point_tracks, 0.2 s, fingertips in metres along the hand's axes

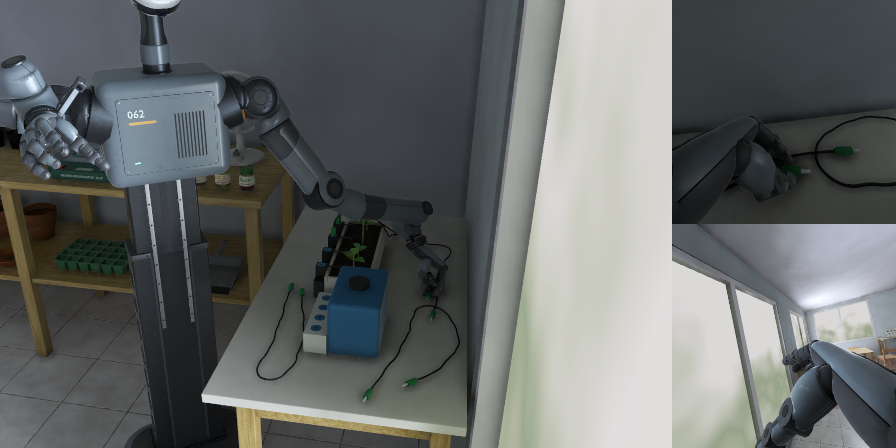R -409 -102 1050, 75 63 -20, -24 -2 -97, 96, tips 17 -13 122, 29 106 123, 6 107 125, -18 107 121. L 271 196 1884, -19 97 -15, -98 -19 -1, 1, tips 16 -33 123, 24 -57 124, 6 -44 71, -13 -41 63. Base. Camera 997, 1 -90 -43
0: (30.3, 114.7, 1.074)
1: (100.9, 163.1, 1.106)
2: (56.0, 154.5, 0.993)
3 thumb: (0.017, -0.013, 0.122)
4 index: (0.029, 0.106, 0.123)
5 middle: (0.006, 0.107, 0.125)
6 ring: (-0.018, 0.107, 0.121)
10: (436.1, 250.3, 1.903)
11: (425.8, 290.4, 1.884)
12: (432.8, 291.8, 1.884)
13 thumb: (0.016, -0.033, 0.123)
14 index: (0.024, -0.057, 0.124)
15 middle: (0.006, -0.044, 0.071)
16 ring: (-0.013, -0.041, 0.063)
base: (0.000, 0.000, 0.000)

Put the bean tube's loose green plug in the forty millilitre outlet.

0: (30.7, 114.5, 1.074)
1: (101.3, 163.0, 1.106)
2: (56.4, 154.4, 0.994)
10: (436.2, 248.9, 1.901)
11: (426.0, 289.0, 1.882)
12: (432.9, 290.3, 1.882)
13 thumb: (0.018, -0.045, 0.120)
14 index: (0.023, -0.047, 0.120)
15 middle: (0.006, -0.044, 0.068)
16 ring: (-0.013, -0.041, 0.060)
